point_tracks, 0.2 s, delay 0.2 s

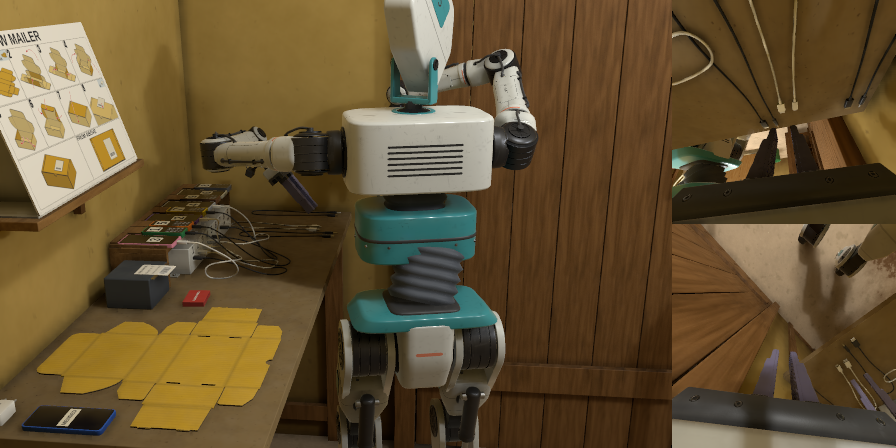R 157 -142 2232, -8 89 45, -85 18 -50, 20. L -75 -51 2215, 64 76 8, 24 -30 92, 25. Base. Camera 703, -2 -95 -31
0: (392.3, 137.7, 2.178)
1: (393.0, 174.4, 2.242)
2: (382.2, 176.4, 2.222)
10: (283.4, 174.8, 2.205)
11: (311.6, 203.7, 2.236)
12: (307.6, 207.9, 2.195)
base: (0.000, 0.000, 0.000)

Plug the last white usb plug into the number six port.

0: (392.3, 137.6, 2.178)
1: (393.0, 174.3, 2.242)
2: (382.2, 176.3, 2.222)
10: (283.1, 180.1, 2.209)
11: (311.2, 209.0, 2.241)
12: (307.2, 213.3, 2.199)
